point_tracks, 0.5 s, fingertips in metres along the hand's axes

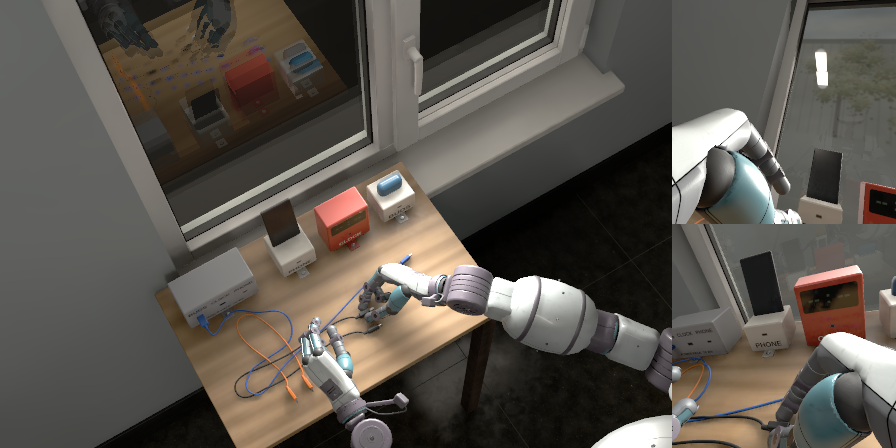R 71 185 2079, -59 64 49, -46 -77 45, 0, tips 23 44 154, 24 72 155, 9 54 93. L -24 219 1998, -8 -67 74, 76 43 48, 8, tips 22 -38 153, 23 -79 155, 8 -54 93. Base. Camera 1946, -7 -46 -88
0: (402.6, 274.6, 2.020)
1: (370.1, 312.3, 2.075)
2: (365.7, 304.9, 2.084)
3 thumb: (0.023, 0.044, 0.154)
4 index: (0.024, 0.072, 0.155)
5 middle: (0.009, 0.054, 0.093)
10: (327.8, 373.8, 1.910)
11: (328.5, 331.0, 2.005)
12: (318.0, 325.8, 1.991)
13 thumb: (0.022, -0.038, 0.153)
14 index: (0.023, -0.079, 0.155)
15 middle: (0.008, -0.054, 0.093)
base: (0.000, 0.000, 0.000)

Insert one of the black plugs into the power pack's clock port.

0: (400.2, 268.6, 2.004)
1: (369.3, 308.7, 2.057)
2: (364.7, 301.4, 2.067)
3 thumb: (0.022, 0.049, 0.152)
4 index: (0.025, 0.068, 0.154)
5 middle: (0.009, 0.053, 0.089)
10: (328.2, 373.6, 1.912)
11: (328.9, 330.9, 2.007)
12: (318.3, 325.7, 1.994)
14 index: (0.024, -0.079, 0.154)
